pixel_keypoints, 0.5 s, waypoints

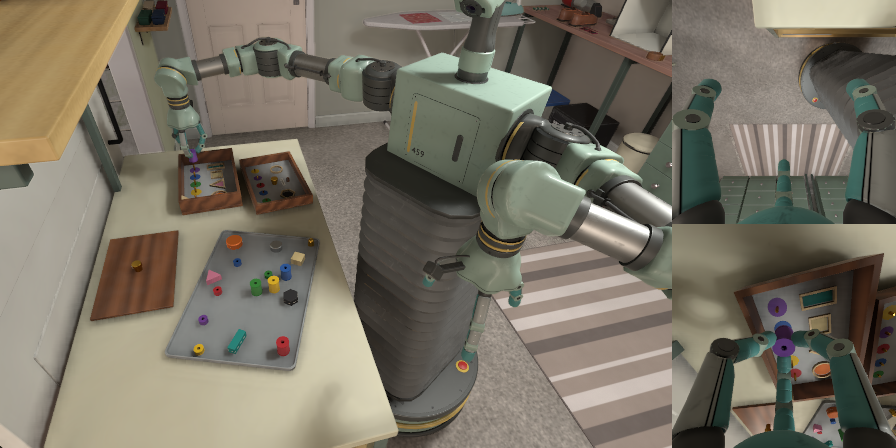R -458 -233 1249, -2 75 66, 90 31 -32, 22, tips 0 -19 146, 16 9 146, -17 10 147. L 219 139 644, -3 75 66, -69 -49 53, 142, tips 0 82 147, 71 -41 147, -71 -41 147. Base. Camera 764, 3 -75 -66

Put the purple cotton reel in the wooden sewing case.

R346343527352393523358395527t500508497i492495496m509493495 L653549500592583500678673500 B500500500
